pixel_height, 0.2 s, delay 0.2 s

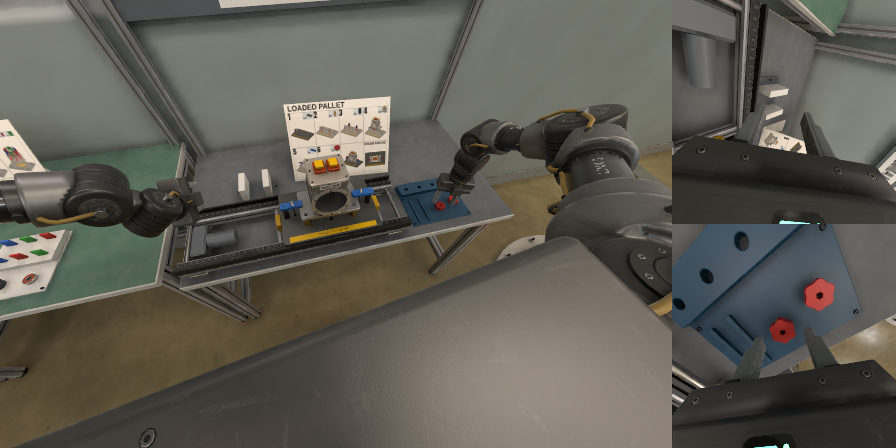R 417 680 541, 0 100 0, 99 0 -14, 55. L -392 488 406, -18 64 74, -15 -77 63, 50. Base. Camera 740, 0 84 54, 100 0 0

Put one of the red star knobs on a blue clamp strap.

R439205026500500500500 L195195252 B500500500
